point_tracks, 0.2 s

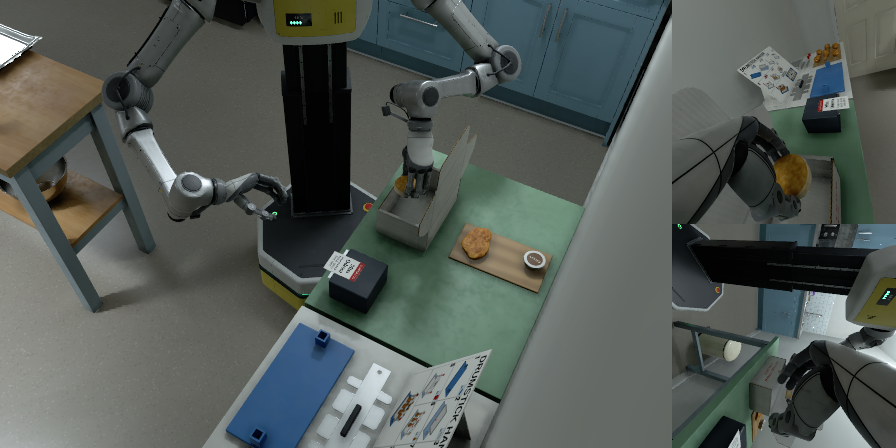R -155 -40 1668, 82 54 19, 35 -74 58, 42, tips 14 22 134, 25 80 135, 6 80 135, -11 80 131. L 188 -107 1719, -12 64 76, -13 -77 63, 54, tips 13 -14 134, 25 -85 135, 7 -85 135, -11 -79 131. Base. Camera 1449, -1 -62 -78
0: (234.5, 181.3, 1.645)
1: (269.3, 216.1, 1.650)
2: (279.1, 198.7, 1.686)
3: (0.014, 0.022, 0.134)
4: (0.025, 0.080, 0.135)
5: (0.006, 0.080, 0.135)
6: (-0.011, 0.080, 0.131)
10: (416.2, 149.4, 1.628)
11: (403.7, 172.5, 1.742)
12: (409.2, 193.0, 1.696)
13: (0.013, -0.014, 0.134)
14: (0.025, -0.085, 0.135)
15: (0.007, -0.085, 0.135)
16: (-0.011, -0.079, 0.131)
base: (0.000, 0.000, 0.000)

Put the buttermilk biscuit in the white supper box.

0: (234.6, 181.3, 1.645)
1: (269.4, 216.2, 1.651)
2: (279.1, 198.8, 1.686)
3: (0.014, 0.021, 0.134)
4: (0.025, 0.079, 0.135)
5: (0.006, 0.079, 0.135)
10: (415.7, 157.3, 1.653)
11: (404.1, 181.0, 1.763)
12: (408.9, 197.5, 1.726)
13: (0.013, -0.027, 0.133)
14: (0.025, -0.076, 0.135)
15: (0.007, -0.081, 0.135)
